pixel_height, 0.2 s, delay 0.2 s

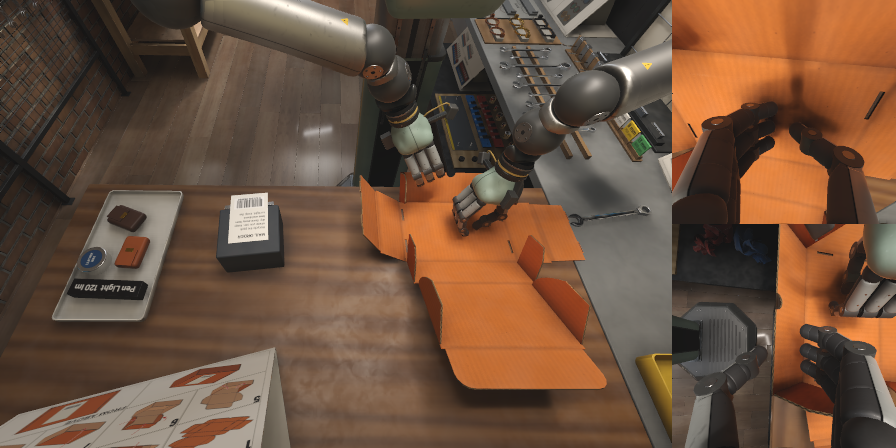R 212 541 475, 49 87 -12, 11 -20 -97, 36, tips 0 -28 145, 23 26 147, 0 26 146, -23 26 146. L 311 590 361, -15 97 -18, 99 15 -3, 15, tips 0 15 143, 23 -16 145, 0 -17 146, -23 -17 146. Base. Camera 612, 1 86 52, 100 -2 0

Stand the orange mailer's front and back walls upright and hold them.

R428175049503512499500t500500500i500500500m500500500r500501500 L470223017500500500504t500503502i500498501m500500500r500500500 B500500500
